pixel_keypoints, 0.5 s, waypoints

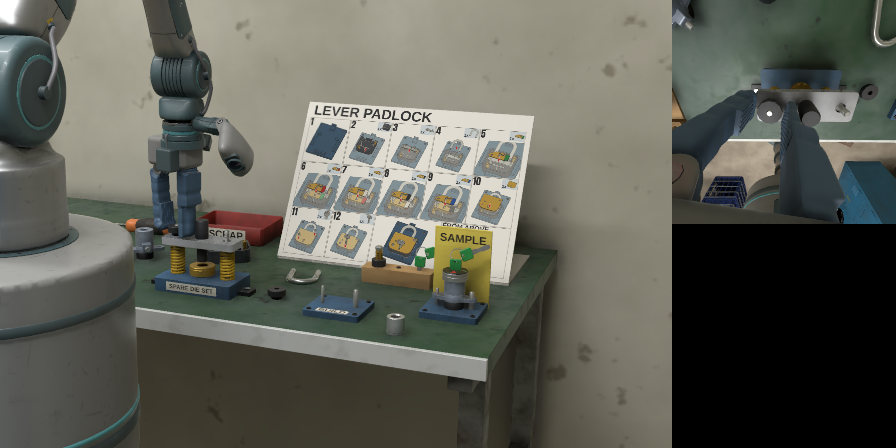R -244 7 1659, -1 97 24, 80 16 -58, 35. Base. Camera 518, 1 -97 -25

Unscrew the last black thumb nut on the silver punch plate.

R336397495343500502333513490
